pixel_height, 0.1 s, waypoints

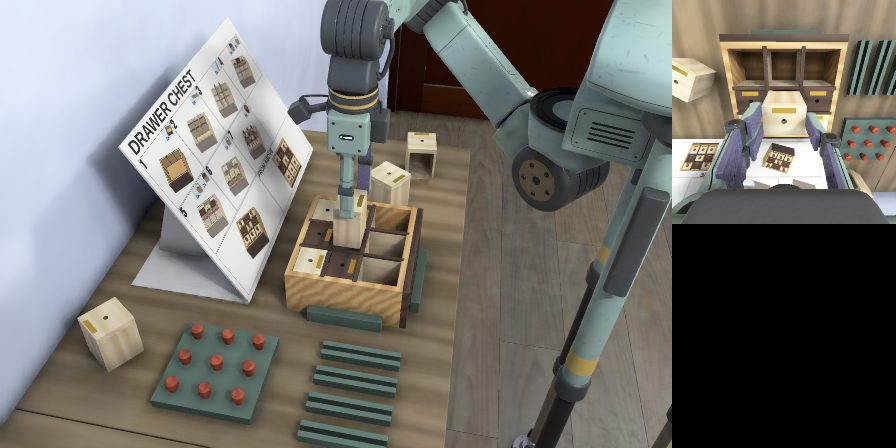R 22 558 718, 0 100 0, -21 0 -98, 51. Base. Camera 720, 0 65 76, 100 0 0

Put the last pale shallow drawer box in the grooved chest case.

R350196156500501500491 B500500500
